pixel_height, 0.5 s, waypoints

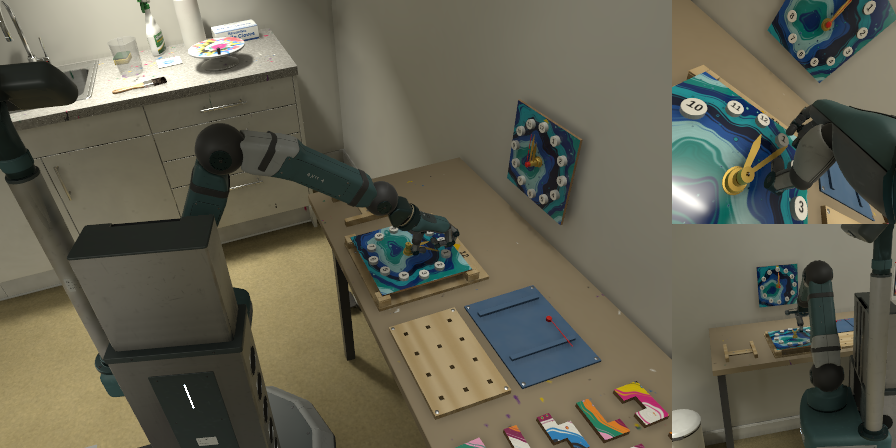R 173 833 944, 10 99 1, 98 -10 15, 27, tips 16 18 106, 16 76 108, 6 43 74. Base. Camera 872, -5 61 79, 100 9 0

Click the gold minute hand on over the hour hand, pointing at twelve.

R436246039500497500501t500500500i500501500m500500500 B500500500
